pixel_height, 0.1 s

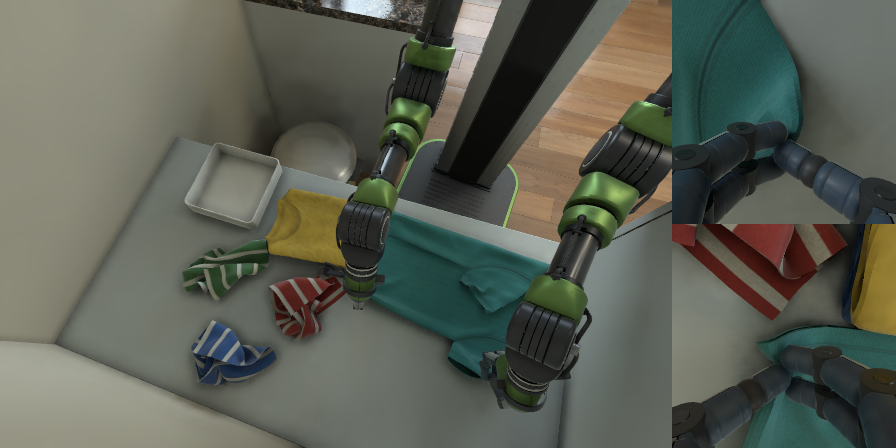R 14 792 163, 0 100 4, 10 -4 99, 0, tips 0 -5 141, 12 7 144, -12 7 144. L 267 769 -19, -1 100 4, 8 4 -100, 0, tips 0 2 140, 12 -7 145, -12 -5 144. Base. Camera 831, -5 93 37, 100 5 0

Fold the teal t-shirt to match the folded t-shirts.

R359285043493501501500t500519489i500483492m500483492 L496368080494506500500t500484490i500518491m500516492 B500500500
